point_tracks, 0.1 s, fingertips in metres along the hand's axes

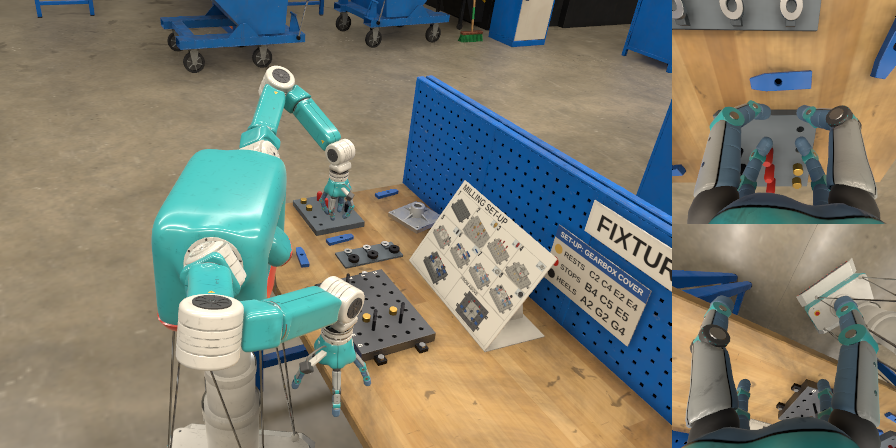R -9 318 1218, -7 85 53, -12 -53 84, 126, tips 0 -73 123, 72 0 123, 0 72 123, -72 0 123. L 0 -35 1935, -6 85 53, -35 47 -81, 42, tips 0 28 123, 28 0 123, 0 -28 123, -28 0 123. Base. Camera 1079, 6 -85 -53
0: (335.1, 336.7, 1.155)
1: (335.1, 410.1, 1.157)
2: (326.8, 355.3, 1.279)
3 thumb: (0.000, -0.073, 0.123)
4 index: (0.072, 0.000, 0.123)
5 middle: (0.000, 0.072, 0.123)
6 ring: (-0.072, 0.000, 0.123)
10: (337.4, 178.7, 1.872)
11: (331.6, 216.6, 1.910)
12: (338.4, 207.6, 1.960)
13 thumb: (0.000, 0.028, 0.123)
14 index: (0.028, 0.000, 0.123)
15 middle: (0.000, -0.028, 0.123)
16 ring: (-0.028, 0.000, 0.123)
base: (0.000, 0.000, 0.000)

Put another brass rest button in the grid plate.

0: (335.2, 336.8, 1.155)
1: (335.3, 410.2, 1.157)
2: (327.0, 355.4, 1.279)
10: (326.2, 169.9, 1.916)
11: (320.7, 207.1, 1.955)
12: (327.7, 198.5, 2.005)
13 thumb: (0.000, 0.029, 0.123)
14 index: (0.029, 0.000, 0.123)
